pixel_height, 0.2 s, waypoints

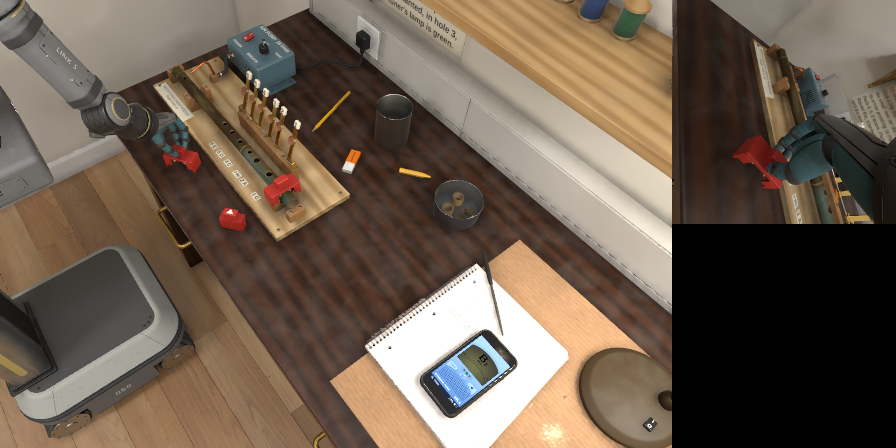R -339 830 750, 20 98 -8, 33 1 94, 11, tips 12 26 104, 18 50 106, 4 51 105. Base. Camera 884, 0 83 56, 100 0 0

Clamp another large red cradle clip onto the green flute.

R175112106496464501489t501514496i499491497m500495498 B500500500
